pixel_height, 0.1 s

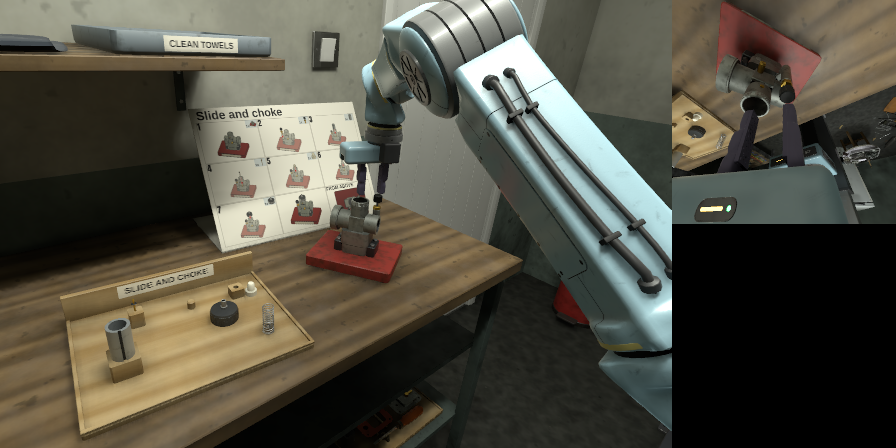R 97 261 749, 1 100 1, 95 -1 32, 30. Base. Camera 420, 2 42 91, 100 -6 0

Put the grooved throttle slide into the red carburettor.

R360189163500494500506
